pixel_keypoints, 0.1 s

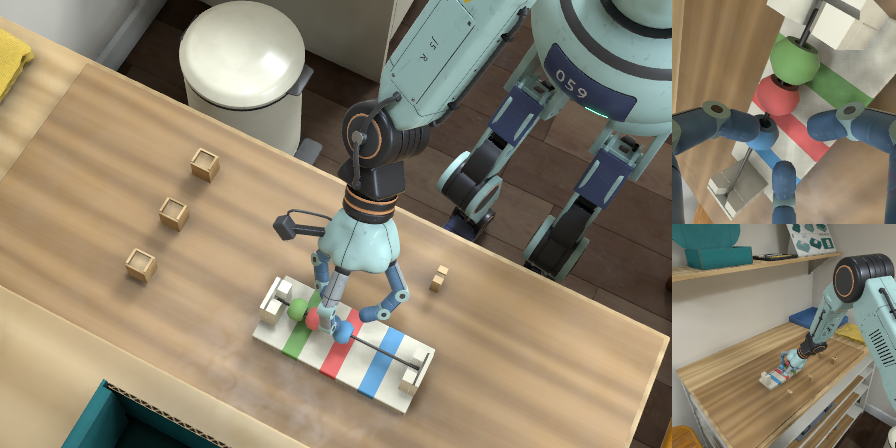R 8 113 1171, -19 85 48, 42 -37 82, 38, tips 0 -27 132, 23 13 133, -23 13 133. Camera 1178, 5 -39 -92

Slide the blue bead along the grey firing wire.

R538523499508664501526634498t500500500i500500500m501500500
